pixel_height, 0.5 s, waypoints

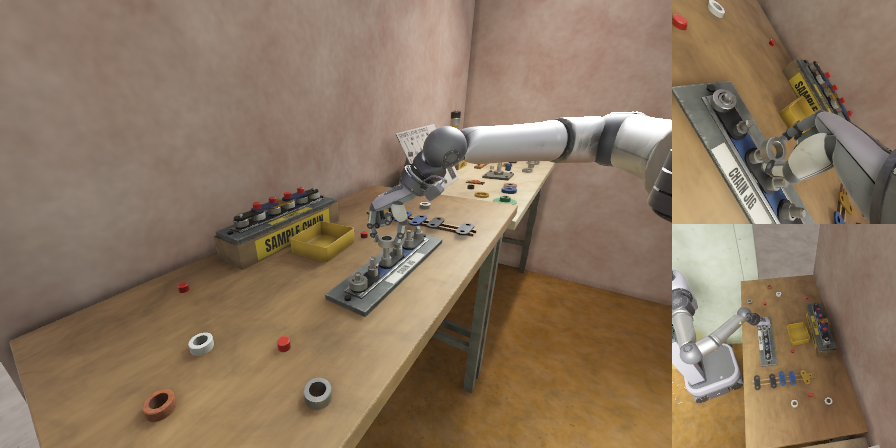R 86 260 552, 0 100 0, -91 0 41, 18, tips 13 18 105, 13 59 106, 5 38 53, -8 36 47. Base. Camera 340, -2 38 93, 100 6 0

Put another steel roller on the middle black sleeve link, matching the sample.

R385240071500498500485t501515497i502485496m500499501r500499502 B500500500
